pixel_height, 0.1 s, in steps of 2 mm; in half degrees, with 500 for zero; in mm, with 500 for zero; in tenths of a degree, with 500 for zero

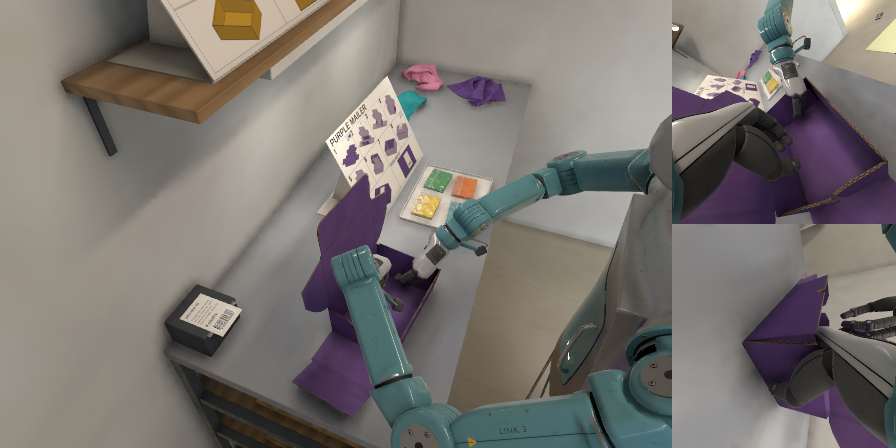R 159 863 727, -47 81 35, -58 2 -82, 17, tips 15 30 122, 21 61 126, 4 63 123. L 64 762 590, -8 100 4, -41 1 -91, 22, tips 16 -29 124, 21 -65 125, 4 -65 125. Base. Camera 1667, -1 68 73, 100 2 0

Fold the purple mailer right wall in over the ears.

R405274402501501499486t501510497i499484495m500502501 L375290453501499501499t501499500i500500500m500500500 B500500500
